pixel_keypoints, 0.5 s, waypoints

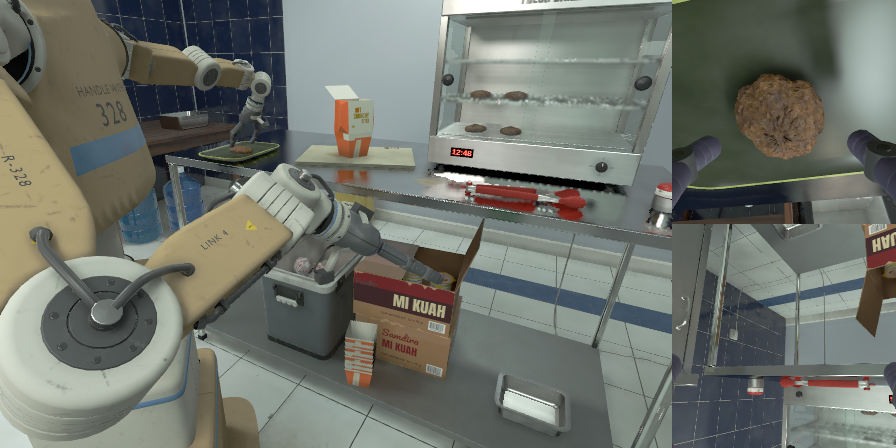R 106 52 602, 72 35 60, -50 -34 80, 126, tips 0 -75 146, 0 74 147. L -350 -307 1389, -41 70 58, -56 32 -77, 82, tips 0 49 146, 0 -49 147. Camera 1171, 0 -92 -39

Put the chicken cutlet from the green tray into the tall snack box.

R513509499595577499538521499i500500500 L414346511394391508416383514t500504500i500496499
